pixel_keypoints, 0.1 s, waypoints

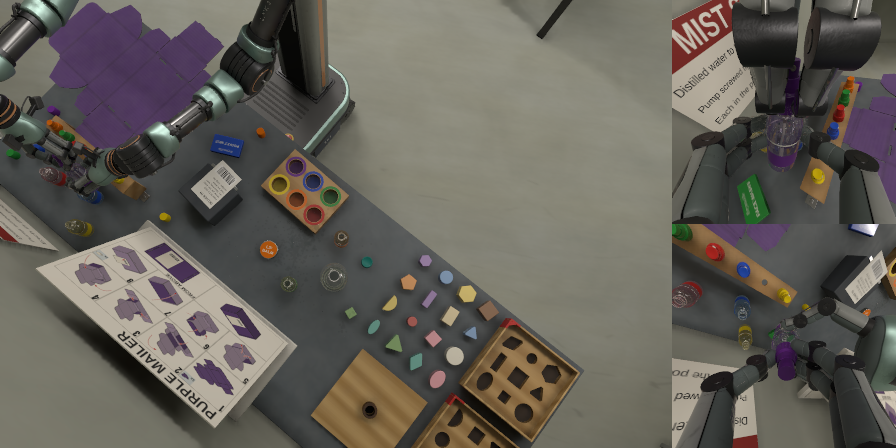R -619 -140 1074, 24 49 84, 96 -1 -27, 12, tips 0 -15 145, 12 15 146, -12 13 146. L -599 -117 1111, -83 10 55, 19 -87 45, 30, tips 0 24 145, 12 -23 146, -12 -24 146. Base. Camera 1303, 0 -17 -99

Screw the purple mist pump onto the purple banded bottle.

R187354502227403503230409501t500527485i500476489m500476488 L274410499249415496242433502t500471487i500524491m500523492 B500501500
